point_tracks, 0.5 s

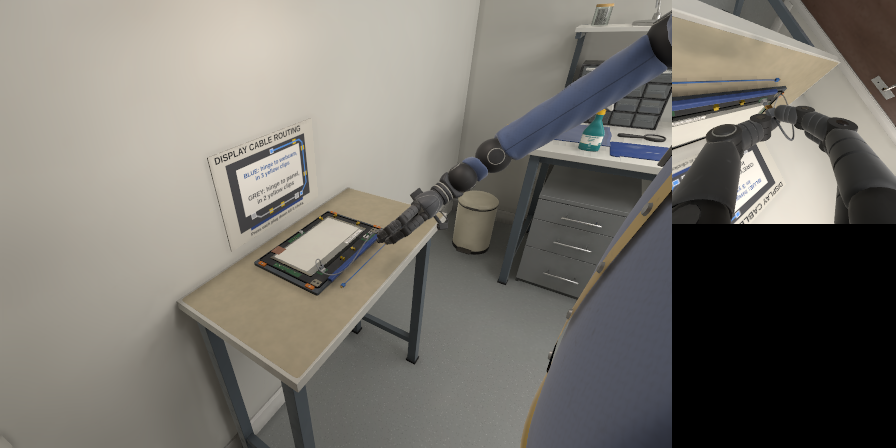R 134 34 940, -79 61 -2, 2 -2 -100, 12, tips 0 -16 179, 15 -2 167, -15 40 178. Base. Camera 1468, -5 -85 -52
0: (419.6, 208.6, 0.942)
1: (383.7, 235.5, 0.956)
2: (385.7, 235.7, 0.923)
3: (0.000, -0.016, 0.179)
4: (0.015, -0.002, 0.167)
5: (-0.015, 0.040, 0.178)
base: (0.000, 0.000, 0.000)

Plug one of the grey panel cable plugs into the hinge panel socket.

0: (400.9, 193.9, 1.041)
1: (371.6, 221.4, 1.040)
2: (373.1, 221.4, 1.020)
3: (0.000, -0.009, 0.177)
4: (0.015, -0.012, 0.161)
